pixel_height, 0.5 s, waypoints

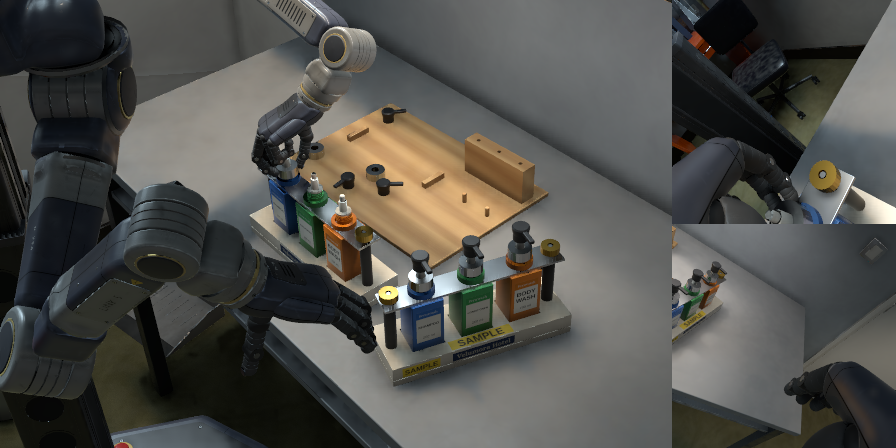R -90 776 763, 0 100 0, 92 0 38, 96, tips 15 -12 123, 21 106 124, 4 106 125, -13 107 122, -28 104 102. L -155 1004 1405, 0 100 0, 99 0 12, 26, tips 20 -26 124, 23 -67 125, 6 -67 125, -9 -40 58, -21 -40 53. Base. Camera 1160, -5 63 78, 100 7 0

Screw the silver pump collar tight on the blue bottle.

R303346384 L285163157500514500485t497493499i500504500m500503499r499497498l500498498 B500500500
